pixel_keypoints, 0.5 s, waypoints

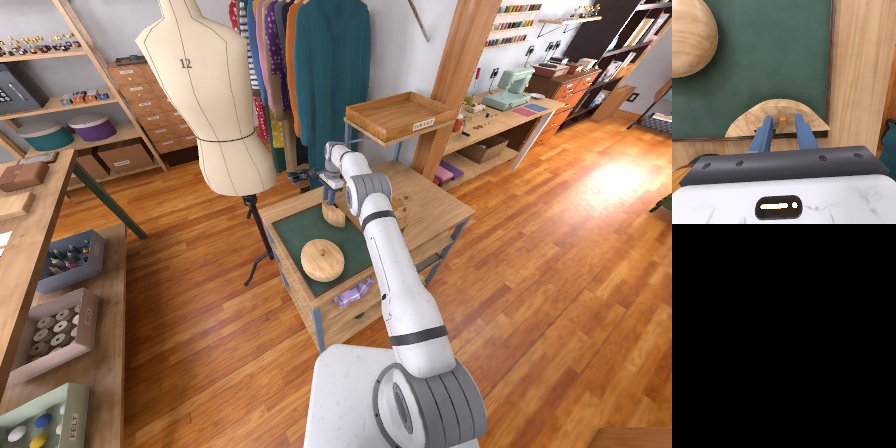R -35 -105 986, -14 74 65, -57 -60 56, 31. Camera 757, 0 -68 -73

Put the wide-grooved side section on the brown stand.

R495429503492467512490463495
